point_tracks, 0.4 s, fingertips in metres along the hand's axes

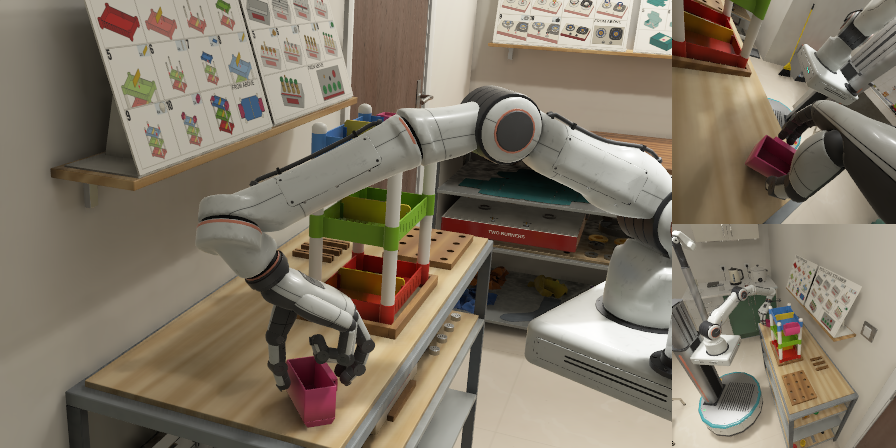R -34 230 1197, -3 95 32, 94 -8 32, 75, tips 21 18 177, 34 114 178, 9 115 178, -14 57 94, -30 55 84. Base. Camera 667, 3 -95 -31
0: (315.1, 301.1, 1.158)
1: (283.4, 376.8, 1.181)
2: (342.3, 368.3, 1.212)
3 thumb: (0.021, 0.018, 0.177)
4 index: (0.034, 0.114, 0.178)
5 middle: (0.009, 0.115, 0.178)
6 ring: (-0.014, 0.057, 0.094)
7 little: (-0.030, 0.055, 0.084)
base: (0.000, 0.000, 0.000)

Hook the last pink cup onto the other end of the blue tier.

0: (315.4, 301.6, 1.159)
1: (285.4, 377.0, 1.182)
2: (340.7, 369.1, 1.211)
3 thumb: (0.021, 0.023, 0.177)
4 index: (0.034, 0.109, 0.178)
5 middle: (0.009, 0.110, 0.178)
6 ring: (-0.014, 0.057, 0.093)
